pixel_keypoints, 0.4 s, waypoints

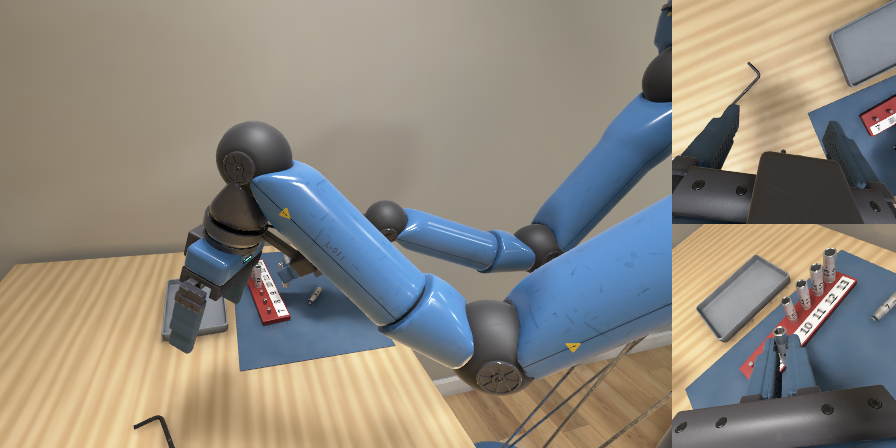R -95 96 722, -81 45 37, 27 -27 92, 12. L -163 116 471, -36 81 45, 30 -36 88, 94. Camera 470, 8 -90 -42

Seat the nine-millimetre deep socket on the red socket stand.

R495551525438577508441569493
